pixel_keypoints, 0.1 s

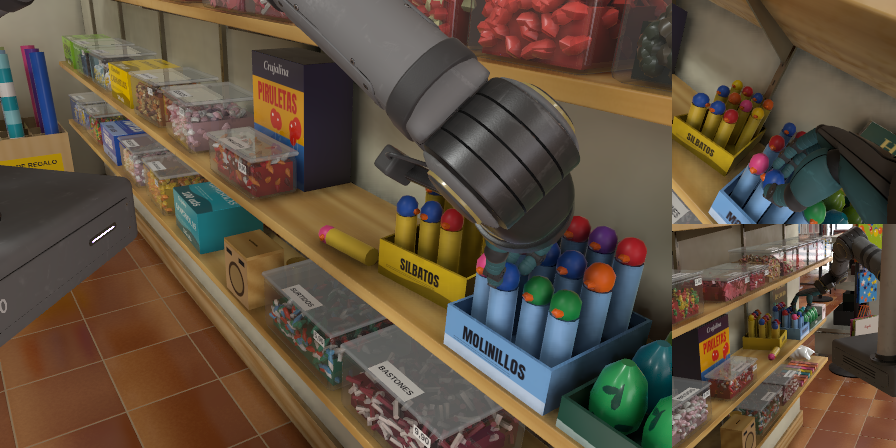R 149 36 510, -5 69 73, 75 -46 48, 18, tips 12 22 104, 18 53 106, 3 53 105. Camera 1025, 2 -91 -40

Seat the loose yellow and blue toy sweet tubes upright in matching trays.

R712411504660578510677558496t502514496i499490497m500496499
